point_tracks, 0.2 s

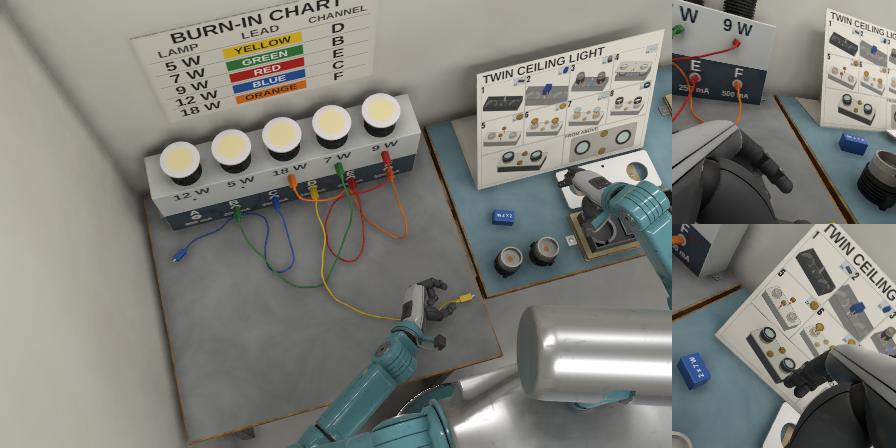R 500 -36 1392, 3 43 90, -27 -87 42, 96, tips 15 -12 123, 21 106 124, 4 106 125. L 237 156 1435, 78 -5 63, 33 88 -34, 17, tips 15 -24 124, 15 -70 126, 6 -43 74. Base. Camera 1445, -1 -36 -93
0: (593.4, 177.5, 1.283)
1: (586.5, 229.8, 1.368)
2: (563.4, 182.0, 1.416)
3: (0.015, -0.012, 0.123)
4: (0.021, 0.106, 0.124)
5: (0.004, 0.106, 0.125)
10: (405.6, 302.7, 1.360)
11: (448.7, 303.9, 1.428)
12: (442.0, 287.9, 1.441)
13: (0.015, -0.024, 0.124)
14: (0.015, -0.070, 0.126)
15: (0.006, -0.043, 0.074)
base: (0.000, 0.000, 0.000)

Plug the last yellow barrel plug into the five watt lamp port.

0: (593.4, 177.6, 1.284)
1: (586.6, 229.9, 1.368)
2: (563.4, 182.1, 1.416)
10: (407.9, 309.7, 1.359)
11: (451.0, 310.9, 1.428)
12: (444.5, 294.9, 1.441)
